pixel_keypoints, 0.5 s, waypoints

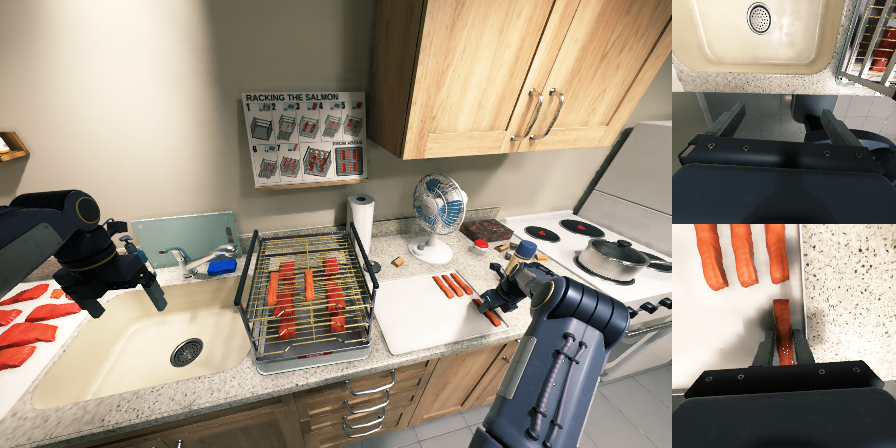R 539 305 805, -5 68 73, 98 -10 16, 26. L -428 173 464, 0 85 53, 99 -7 12, 110. Base. Head -8 32. Camera 887, 0 -85 -53

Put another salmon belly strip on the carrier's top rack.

R670596489645621491653618489 L262558501 B500500500
